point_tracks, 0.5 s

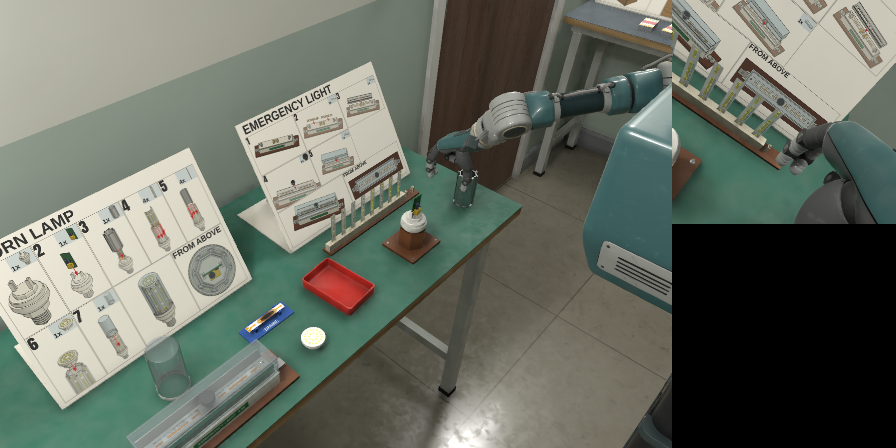R 252 -103 1272, 0 76 65, -72 -46 53, 69, tips 15 5 125, 24 88 126, 6 88 125, -10 40 66, -22 39 59. Base. Camera 874, 0 -76 -66
0: (454.8, 131.1, 1.193)
1: (463.8, 185.6, 1.248)
2: (431.4, 169.3, 1.295)
3: (0.015, 0.005, 0.125)
4: (0.024, 0.088, 0.126)
5: (0.006, 0.088, 0.125)
6: (-0.010, 0.040, 0.066)
7: (-0.022, 0.039, 0.059)
base: (0.000, 0.000, 0.000)

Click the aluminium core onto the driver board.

0: (458.8, 129.2, 1.203)
1: (466.7, 182.8, 1.260)
2: (436.1, 167.6, 1.304)
3: (0.015, 0.008, 0.125)
4: (0.024, 0.086, 0.126)
5: (0.006, 0.085, 0.125)
7: (-0.021, 0.039, 0.059)
